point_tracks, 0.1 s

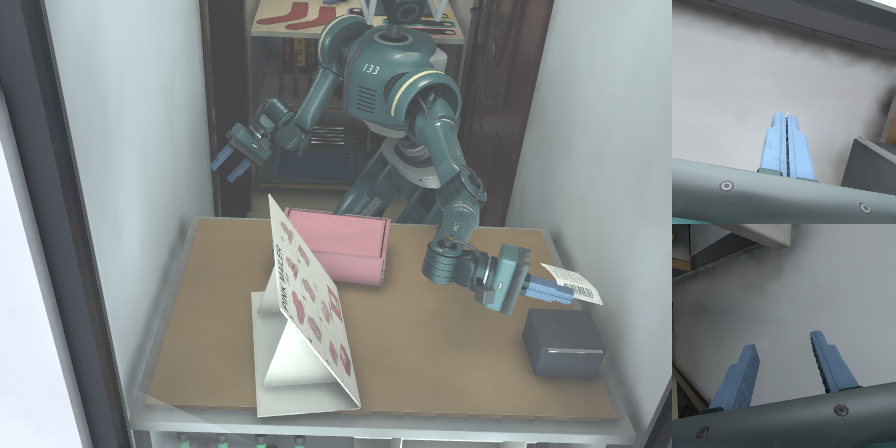R -289 -136 1769, -69 70 15, -61 -46 -65, 50. L 380 118 1138, 96 26 -15, -13 80 58, 0. Base. Camera 1769, 4 -82 -57
0: (254.3, 136.6, 1.750)
1: (232.5, 177.0, 1.791)
2: (213.0, 163.1, 1.746)
10: (492.2, 274.6, 1.156)
11: (561.7, 298.4, 1.144)
12: (565.6, 289.5, 1.132)
base: (0.000, 0.000, 0.000)

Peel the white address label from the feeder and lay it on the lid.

0: (254.1, 128.8, 1.738)
1: (232.1, 169.7, 1.779)
2: (212.5, 155.5, 1.733)
10: (494.5, 264.7, 1.143)
11: (564.7, 288.7, 1.132)
12: (568.7, 279.5, 1.120)
